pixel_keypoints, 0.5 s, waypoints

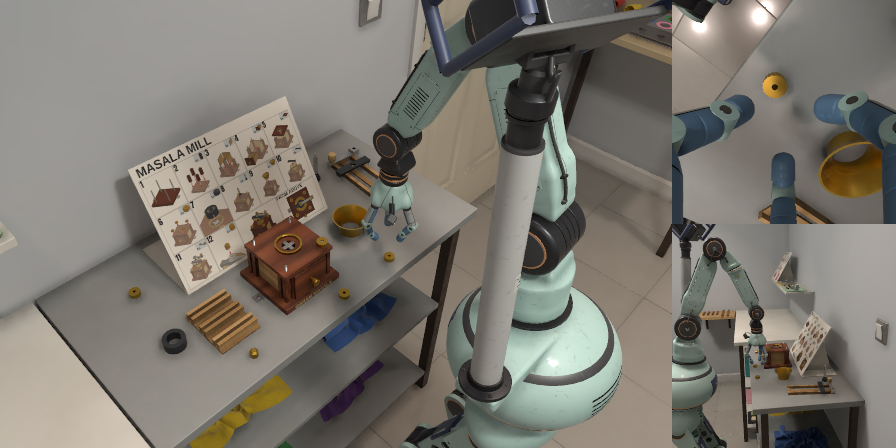R 116 14 1377, -2 73 68, -83 -40 40, 46, tips 0 -31 147, 27 15 147, -27 15 147. Base. Camera 1049, 2 -73 -68

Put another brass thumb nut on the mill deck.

R557471526568531533536527516t500500500i500500500m500500500 B499500500
